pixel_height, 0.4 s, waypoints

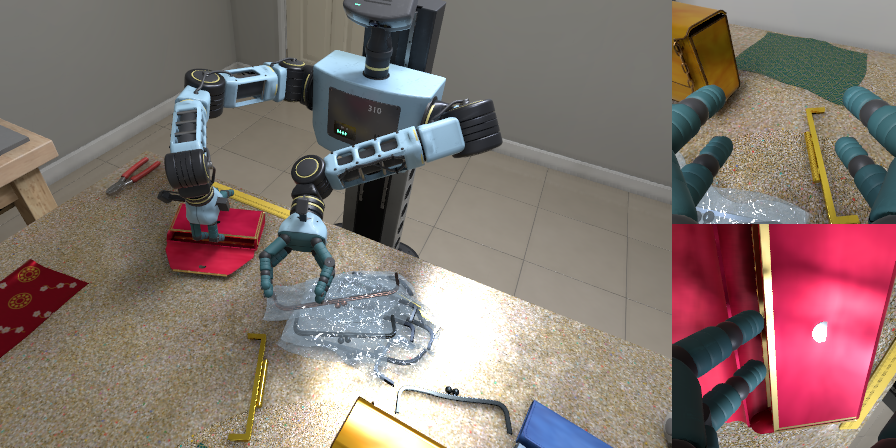R -239 694 715, 3 96 29, 9 -30 95, 95, tips 19 -20 131, 19 92 115, -19 91 115, -19 -20 131. L -38 562 443, -10 31 -95, -99 0 11, 70, tips 19 43 131, 19 -43 131, -19 -43 131, -19 43 131. Camera 738, 4 68 73, 100 -5 0

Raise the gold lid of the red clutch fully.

R216230025500500501499t500500500i500500500m500500500r500500500 L293288176500500500499t500500500i500500500m500500500r500500501
